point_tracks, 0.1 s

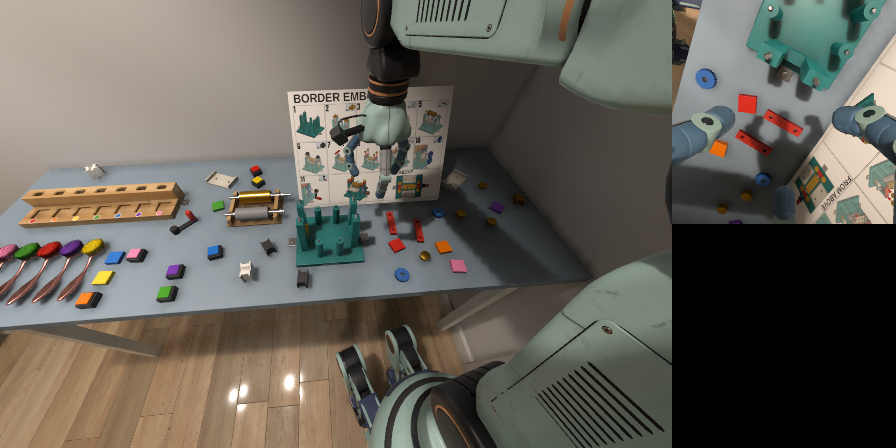R 83 -98 461, 3 65 76, -3 -76 65, 78, tips 0 -47 147, 40 23 147, -41 24 147. Base. Camera 507, 0 -60 -80
0: (383.1, 116.3, 0.370)
1: (379.5, 191.3, 0.429)
2: (372.2, 161.6, 0.493)
3: (0.000, -0.047, 0.147)
4: (0.040, 0.023, 0.147)
5: (-0.041, 0.024, 0.147)
base: (0.000, 0.000, 0.000)

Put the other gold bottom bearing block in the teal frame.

0: (414.9, 111.7, 0.380)
1: (403.0, 186.1, 0.436)
2: (401.6, 158.5, 0.501)
4: (0.041, 0.024, 0.147)
